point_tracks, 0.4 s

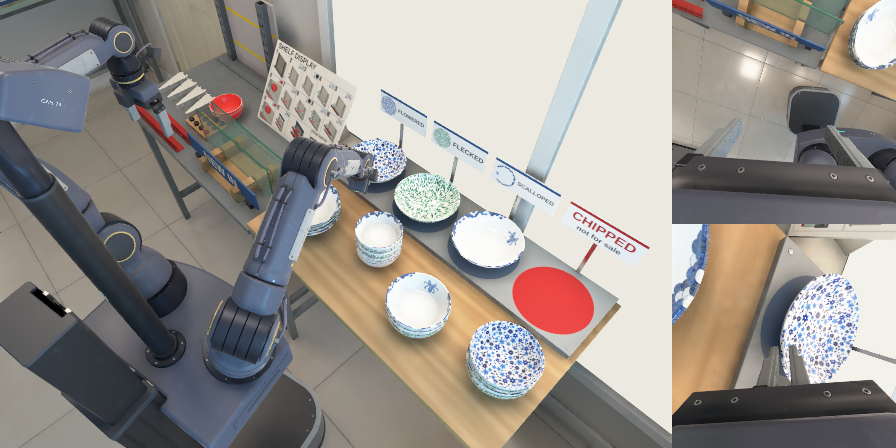R 95 -137 1409, 23 9 97, 23 -97 4, 13. L -454 -248 1135, 5 63 77, 83 40 -38, 110. Base. Camera 1084, -5 -63 -78
0: (359.1, 170.0, 1.292)
1: (364.9, 183.2, 1.408)
2: (367.3, 172.8, 1.409)
10: (130.7, 79.5, 1.042)
11: (168.3, 130.7, 1.110)
12: (132.5, 113.8, 1.160)
base: (0.000, 0.000, 0.000)

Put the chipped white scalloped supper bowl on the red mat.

0: (358.3, 169.3, 1.283)
1: (364.2, 182.7, 1.398)
2: (366.7, 172.3, 1.400)
base: (0.000, 0.000, 0.001)
